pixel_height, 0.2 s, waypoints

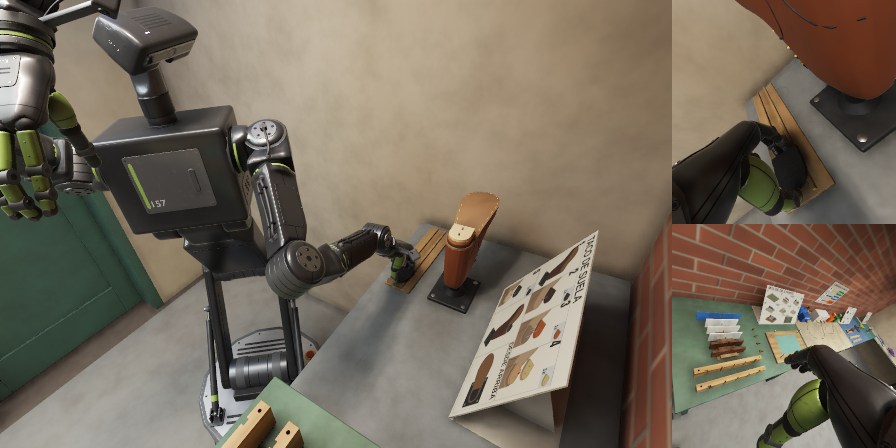R -335 174 376, 0 100 0, 10 0 -100, 96, tips 15 -12 123, 21 106 124, 4 106 125, -13 107 122, -28 104 102. L 125 751 781, 0 100 0, -65 -1 -76, 53, tips 15 -12 124, 24 -80 125, 7 -80 125, -10 -40 61, -21 -40 55. Base. Camera 781, -6 58 81, 100 10 0

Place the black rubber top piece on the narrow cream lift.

R069180607 L401272029499500500485t501483498i499509499m500509499r500500498l500499498 B500500500
